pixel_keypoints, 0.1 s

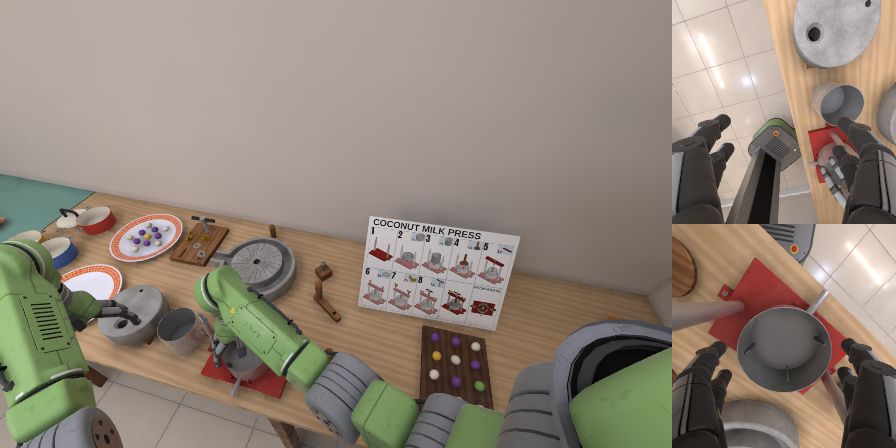R -234 312 755, -1 72 69, -90 29 -32, 126, tips 18 -72 147, 18 72 147, -18 73 147, -18 -72 147. L -503 252 621, 0 73 68, 51 -59 63, 120, tips 18 68 147, 18 -68 147, -18 -68 147, -18 68 147. Base. Camera 849, 0 -72 -69

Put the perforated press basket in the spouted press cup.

R394628452434648458375684456t500500501i500500500m500500500r500500500 L272614609323622589271694605t500497500i500503500m500503500r500497500 B500500500
